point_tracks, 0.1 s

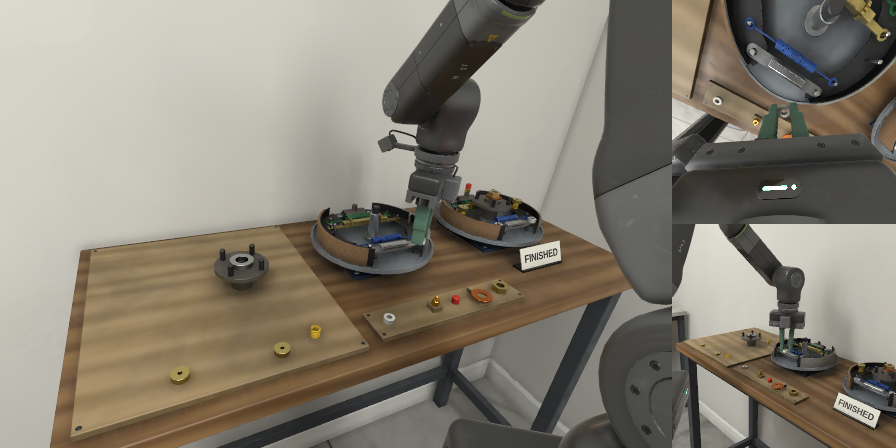R 147 19 678, -9 90 43, 45 -34 82, 16. Base. Camera 386, 9 -90 -43
0: (432.7, 167.7, 0.626)
1: (416.1, 237.5, 0.663)
2: (421.7, 229.9, 0.693)
base: (0.000, 0.000, 0.000)

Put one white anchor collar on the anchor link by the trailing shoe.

0: (431.1, 161.3, 0.664)
1: (418.5, 226.2, 0.708)
2: (418.8, 221.7, 0.725)
